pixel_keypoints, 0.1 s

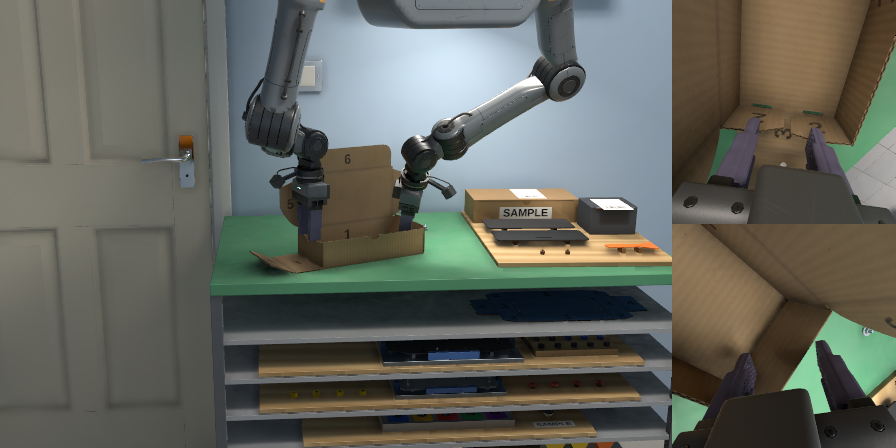R 175 -4 2080, -8 75 65, 23 -62 75, 64. L -62 19 1971, -1 97 26, 42 24 -88, 50. Base. Camera 1442, 0 -97 -25

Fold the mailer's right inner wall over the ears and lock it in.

R586440499570510499570480497 L474441499480522497467510500 B500500500
